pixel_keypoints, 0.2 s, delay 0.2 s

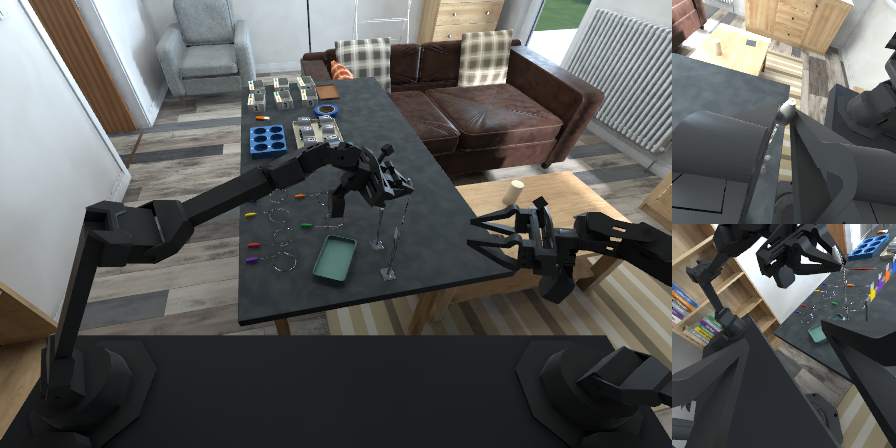R 235 16 521, -89 -5 45, 41 -48 77, 66. L 145 -72 637, 85 25 47, 19 69 -70, 11. Camera 708, 0 -69 -72

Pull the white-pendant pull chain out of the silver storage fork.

R725520500 L523412489573446496569437485
